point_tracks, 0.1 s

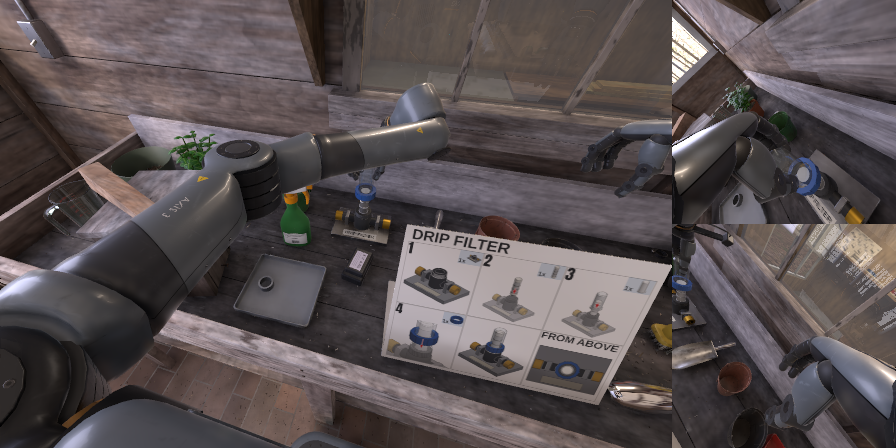R 501 -87 500, 0 67 74, -10 -73 67, 55, tips 17 11 124, 27 83 125, 6 83 125, -16 83 121. L 80 -134 700, 1 68 73, 85 37 -36, 31, tips 16 -22 123, 26 -69 125, 6 -70 125, -14 -63 121. Base. Head 16 47. Camera 630, 0 -68 -73
0: (665.4, 112.0, 0.411)
1: (623.7, 189.0, 0.474)
2: (592.1, 163.6, 0.525)
3: (0.017, 0.011, 0.124)
4: (0.027, 0.083, 0.125)
5: (0.006, 0.083, 0.125)
6: (-0.016, 0.083, 0.121)
10: (370.1, 127.3, 0.612)
11: (375.2, 174.1, 0.691)
12: (357.4, 168.1, 0.709)
13: (0.016, -0.022, 0.123)
14: (0.026, -0.069, 0.125)
15: (0.006, -0.070, 0.125)
16: (-0.014, -0.063, 0.121)
base: (0.000, 0.000, 0.000)
head: (0.279, 0.820)

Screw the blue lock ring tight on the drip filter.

0: (665.5, 112.1, 0.411)
1: (623.8, 189.2, 0.474)
2: (592.1, 163.7, 0.525)
4: (0.026, 0.083, 0.125)
10: (369.2, 139.6, 0.634)
11: (371.6, 182.8, 0.715)
12: (359.5, 178.5, 0.728)
13: (0.017, -0.031, 0.121)
14: (0.025, -0.065, 0.124)
15: (0.005, -0.064, 0.123)
